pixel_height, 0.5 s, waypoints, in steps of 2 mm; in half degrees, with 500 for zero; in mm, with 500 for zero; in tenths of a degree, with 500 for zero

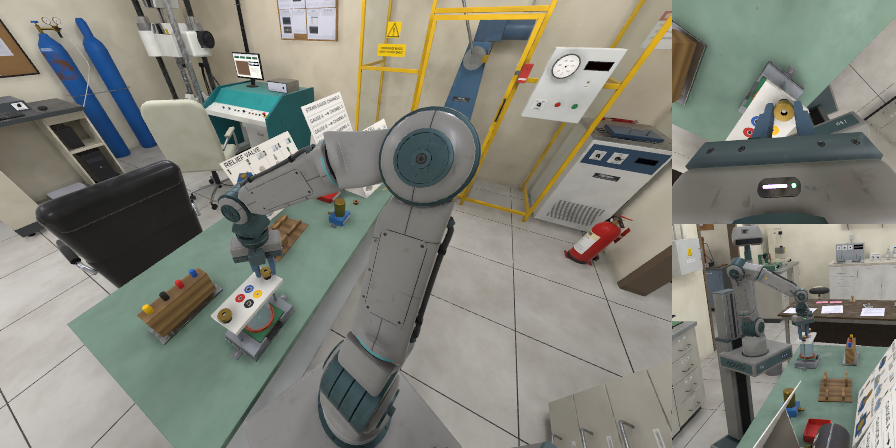R -187 489 364, 0 100 0, 97 0 23, 28. Base. Camera 1529, 0 66 75, 100 0 0

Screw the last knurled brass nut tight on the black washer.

R265269521500621500472
